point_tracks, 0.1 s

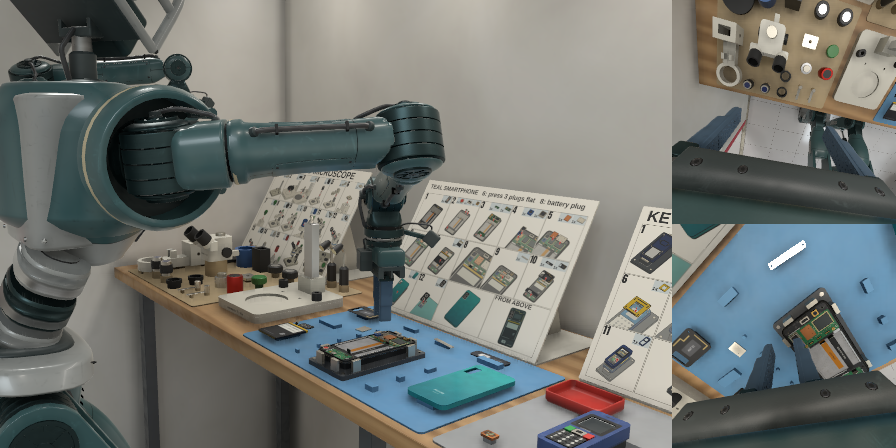R 82 154 1193, -1 99 17, 19 16 -97, 26. L -358 -144 1549, -1 99 17, 60 14 -79, 110. Base. Camera 415, 1 -99 -17
0: (382.6, 243.8, 1.173)
1: (377.9, 306.5, 1.215)
2: (384.7, 314.1, 1.170)
10: (177.6, 107.4, 1.529)
11: (191.6, 162.2, 1.497)
12: (167.9, 158.6, 1.600)
base: (0.000, 0.000, 0.000)

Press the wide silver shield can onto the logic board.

0: (376.2, 243.0, 1.203)
1: (376.5, 303.7, 1.250)
2: (373.3, 312.2, 1.197)
10: (177.7, 107.2, 1.528)
11: (191.7, 162.1, 1.497)
12: (168.0, 158.4, 1.600)
